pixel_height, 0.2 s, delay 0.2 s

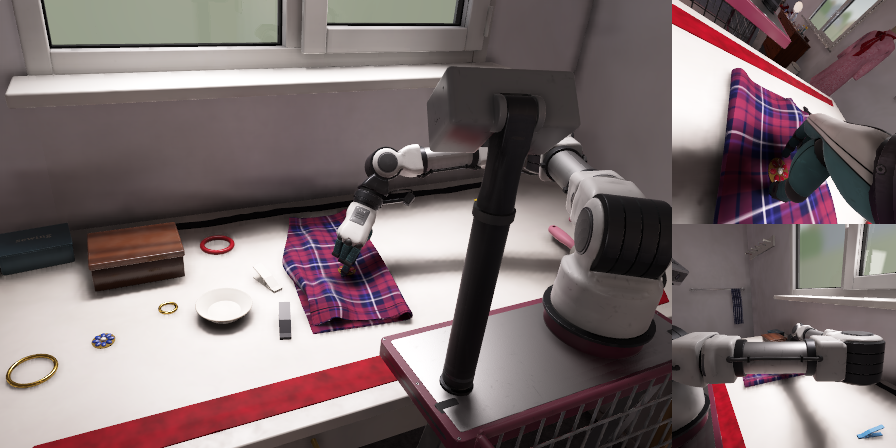R 64 628 996, -20 98 5, -34 -2 -94, 24, tips 15 19 125, 15 74 125, 7 42 72, -10 40 66. Camera 652, 3 47 88, 100 -6 0

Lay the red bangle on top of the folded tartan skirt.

R349250061500500500504t500498500i500502500m500502503r500500500
